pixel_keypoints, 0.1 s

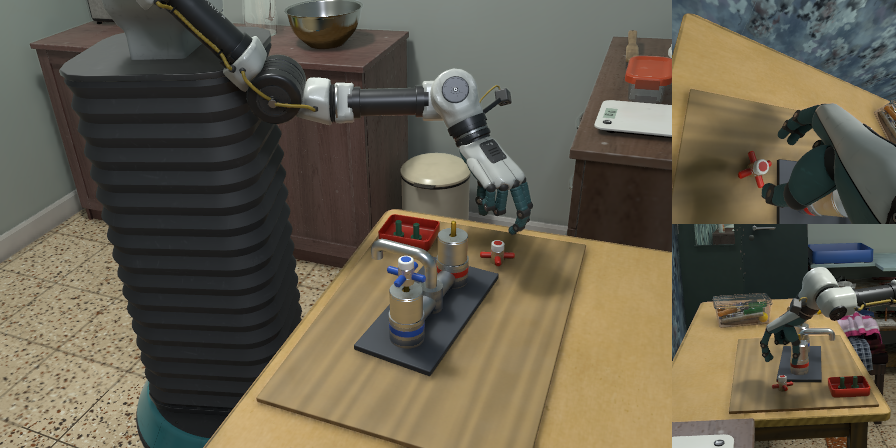R 279 -13 1150, 6 86 50, 58 38 -72, 59, tips 15 10 125, 24 83 126, 6 84 126, -10 40 66, -22 39 60. Base. Camera 682, -7 -86 -50

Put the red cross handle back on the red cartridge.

R666394501646479499679502503t500503500i500497500m500497500r500500500l500500500 B500500500
